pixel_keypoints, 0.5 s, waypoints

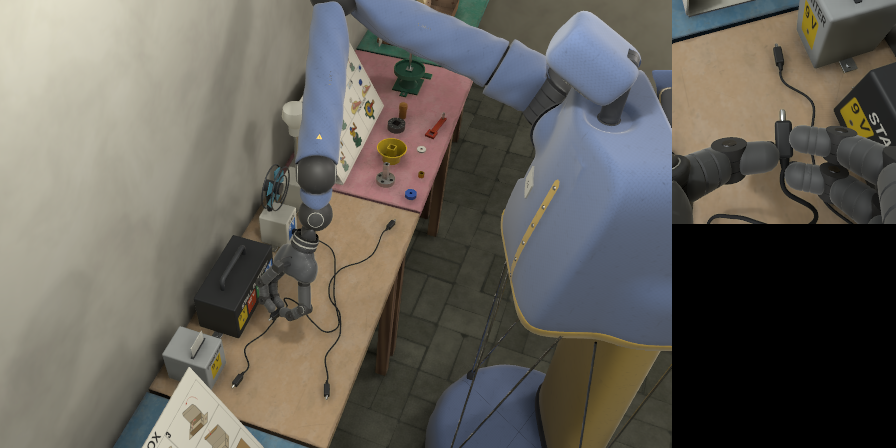R -135 207 1723, -34 87 36, -74 -48 47, 5, tips 0 -15 159, 15 13 161, -15 12 159. Base. Camera 1501, 0 -69 -73

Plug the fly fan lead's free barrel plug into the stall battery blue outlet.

R477544520455602528452593528t500514491i500487493m500491494 B500500500
